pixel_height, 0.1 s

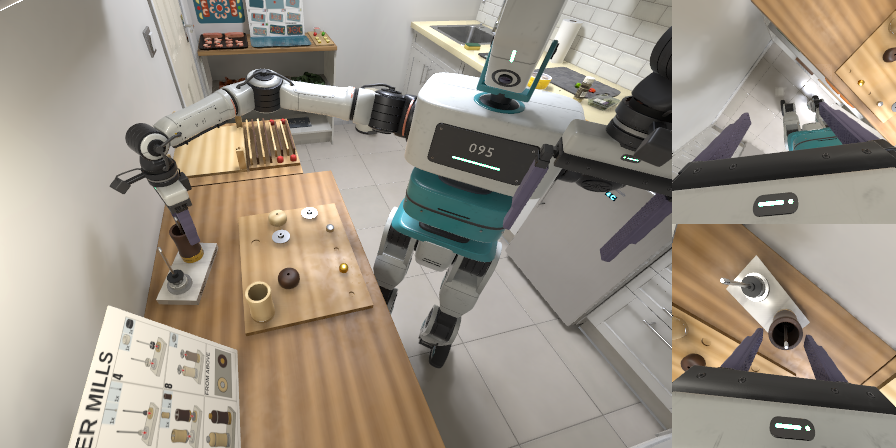R -368 601 556, 0 100 0, -66 0 75, 77. L 355 337 322, 0 100 0, -90 0 44, 128. Base. Camera 719, 3 71 70, 100 -4 0

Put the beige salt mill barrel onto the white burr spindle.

R199222130500510500500 L556234382 B500500500
